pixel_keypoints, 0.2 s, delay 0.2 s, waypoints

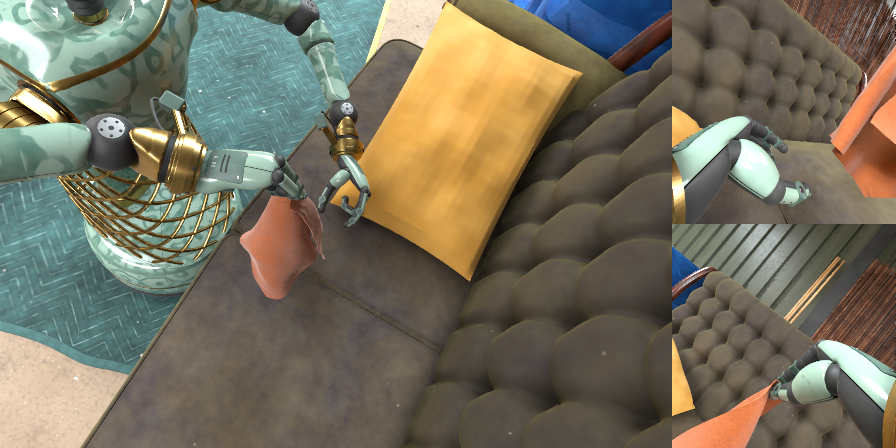R -50 -36 559, 50 33 80, 85 -1 -53, 0, tips 12 36 105, 14 46 106, 5 38 53. L -1 -16 855, -53 84 -7, -83 -50 26, 29, tips 13 -11 104, 13 -67 105, 5 -37 63. Camera 1317, 12 -40 -91

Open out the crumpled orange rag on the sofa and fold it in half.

R387385501449455502465453498t507541472i510458469m500500500 L533404500489477499508495501t500500500i499500500m500500500
